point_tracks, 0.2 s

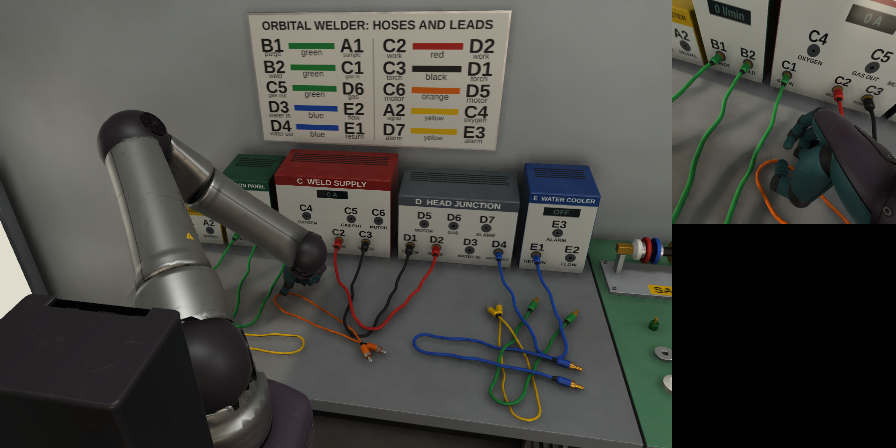R -105 138 1197, -35 73 59, 30 -51 80, 7, tips 18 31 106, 18 63 108, 7 44 74, -10 40 66, -21 39 60. Base. Camera 761, -5 -85 -53
0: (304.6, 247.5, 1.126)
1: (285.1, 289.4, 1.187)
2: (289.6, 282.0, 1.208)
3: (0.018, 0.031, 0.106)
4: (0.018, 0.063, 0.108)
5: (0.007, 0.044, 0.074)
6: (-0.010, 0.040, 0.066)
7: (-0.021, 0.039, 0.060)
base: (0.000, 0.000, 0.000)

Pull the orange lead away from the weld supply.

0: (305.1, 257.2, 1.139)
1: (286.2, 298.2, 1.200)
2: (290.7, 290.6, 1.221)
4: (0.018, 0.062, 0.108)
5: (0.007, 0.044, 0.075)
